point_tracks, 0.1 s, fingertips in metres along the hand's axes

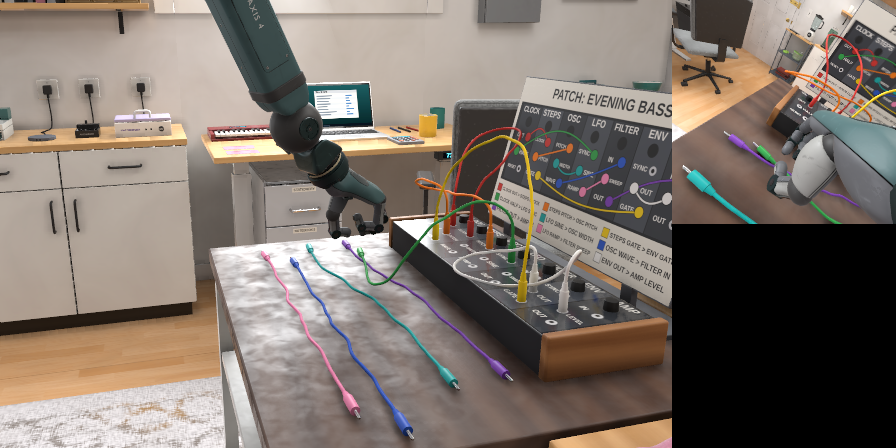R 33 25 1097, -7 88 48, 96 -8 29, 6, tips 17 31 105, 18 59 106, 6 44 73. Camera 1188, -1 -96 -28
0: (361.3, 171.6, 1.040)
1: (347.5, 238.9, 1.094)
2: (362.3, 237.6, 1.101)
3 thumb: (0.017, 0.031, 0.105)
4 index: (0.018, 0.059, 0.106)
5 middle: (0.006, 0.044, 0.073)

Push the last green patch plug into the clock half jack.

0: (365.1, 172.4, 1.036)
1: (350.6, 239.2, 1.092)
2: (366.9, 237.7, 1.099)
3 thumb: (0.017, 0.030, 0.106)
4 index: (0.017, 0.063, 0.107)
5 middle: (0.006, 0.043, 0.075)
